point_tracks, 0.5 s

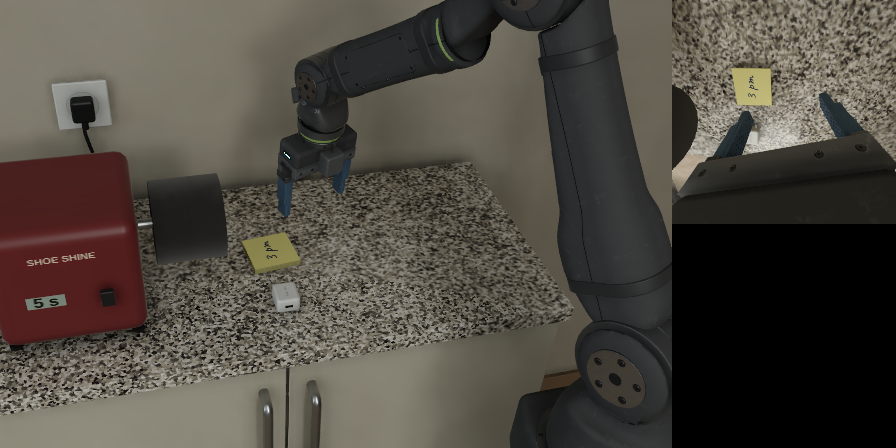R -38 -45 1296, -11 70 70, 80 -36 49, 94. Camera 864, 5 -79 -61
0: (318.5, 134.8, 1.211)
1: (280.9, 207.1, 1.268)
2: (339.9, 182.3, 1.323)

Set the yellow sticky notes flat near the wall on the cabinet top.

0: (275.8, 168.7, 1.224)
1: (236.8, 230.9, 1.292)
2: (305.1, 216.8, 1.330)
